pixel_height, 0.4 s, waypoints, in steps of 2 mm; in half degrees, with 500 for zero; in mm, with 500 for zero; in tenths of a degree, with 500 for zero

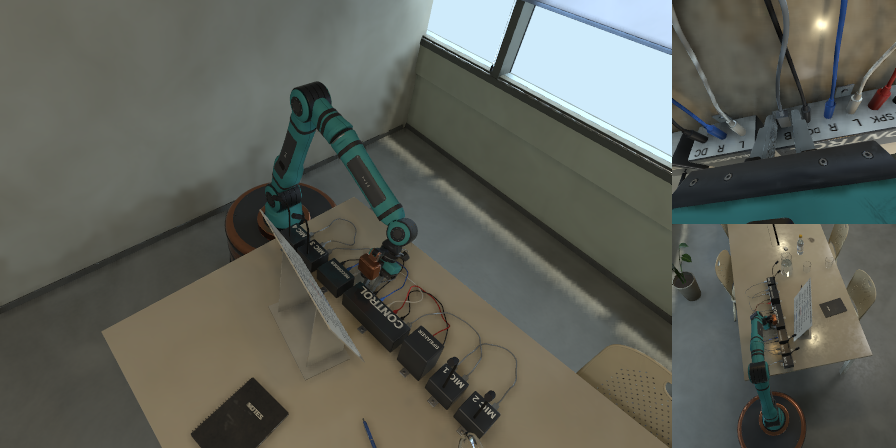R 189 1137 849, -38 87 -32, 65 0 -76, 22. Base. Camera 1929, 5 71 71, 100 -7 0

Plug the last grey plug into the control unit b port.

R371279409499500501500 B500500500
